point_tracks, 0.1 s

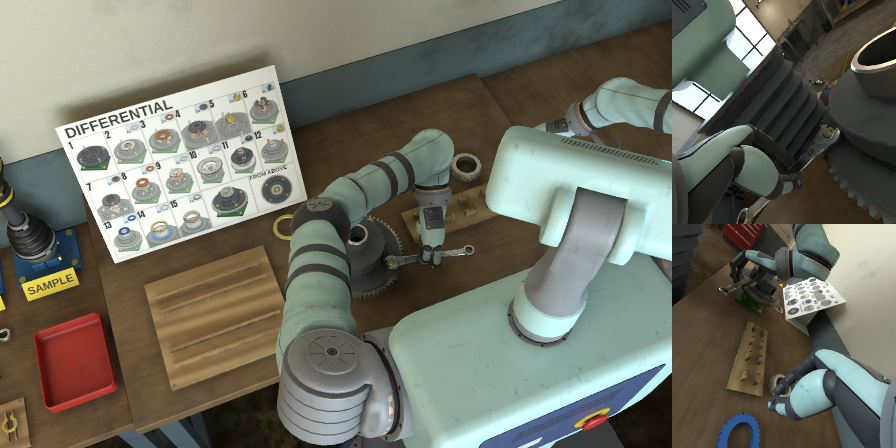R 397 -128 1301, -1 52 85, -99 -13 7, 0, tips 13 30 105, 14 48 105, 5 37 63. L 169 60 1235, -1 60 80, -15 -79 59, 10, tips 13 -28 105, 18 -50 106, 3 -51 105. Base. Camera 1180, -1 -52 -85
0: (552.0, 119.2, 1.198)
1: (539.4, 159.4, 1.300)
2: (529.3, 158.1, 1.301)
3: (0.013, 0.030, 0.105)
4: (0.014, 0.048, 0.105)
5: (0.005, 0.037, 0.063)
10: (432.2, 216.6, 1.139)
11: (422.5, 248.5, 1.244)
12: (426.2, 261.5, 1.226)
13: (0.013, -0.028, 0.105)
14: (0.018, -0.050, 0.106)
15: (0.003, -0.051, 0.105)
base: (0.000, 0.000, 0.000)

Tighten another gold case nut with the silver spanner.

0: (551.9, 119.2, 1.198)
1: (539.3, 159.4, 1.300)
2: (529.2, 158.1, 1.301)
4: (0.013, 0.047, 0.106)
10: (434.0, 220.8, 1.134)
11: (424.6, 254.5, 1.236)
12: (425.8, 263.4, 1.224)
13: (0.014, -0.036, 0.102)
14: (0.017, -0.044, 0.103)
15: (0.003, -0.049, 0.104)
